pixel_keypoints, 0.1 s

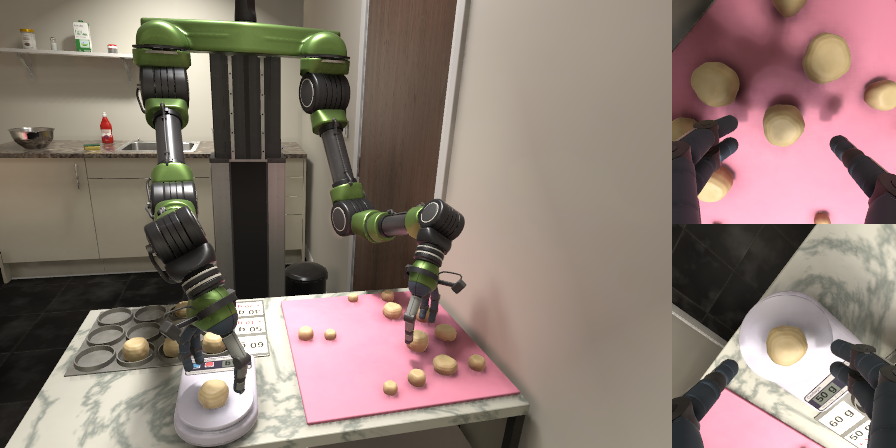R -200 244 697, -4 95 32, -85 -21 49, 88, tips 0 -53 145, 12 52 146, -12 52 146. L 181 222 924, -4 95 32, -53 25 -81, 88, tips 0 53 145, 12 -52 147, -12 -52 147. Base. Camera 563, 4 -95 -32

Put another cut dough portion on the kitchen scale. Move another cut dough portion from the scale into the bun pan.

R374637505399748508358714501t500508500i500492500m500491500 L587586505572674510589644500t500491500i500507500m500508500 B500500500
